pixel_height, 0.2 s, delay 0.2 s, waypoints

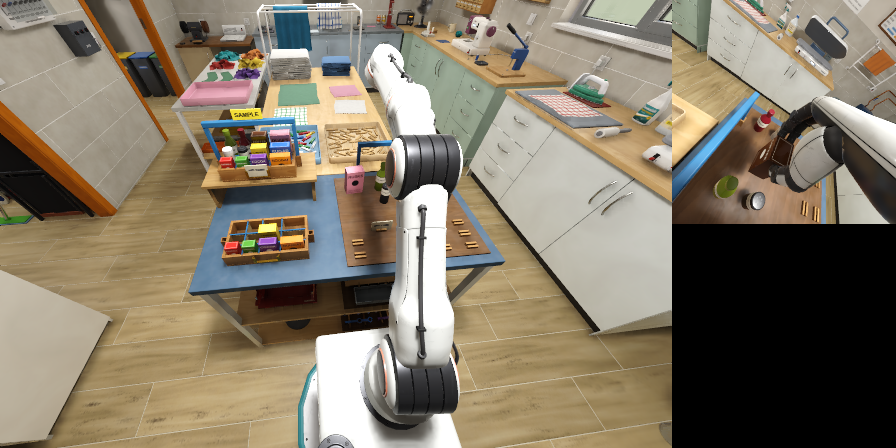R 265 443 753, 2 100 1, 99 -2 10, 52, tips 21 30 176, 33 104 178, 9 104 177, -14 58 81, -31 59 73. Base. Camera 686, 0 76 65, 100 0 0

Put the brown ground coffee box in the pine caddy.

R386148255498499501486t501520496i499490498m500490497r500502498l500501498 B500500500
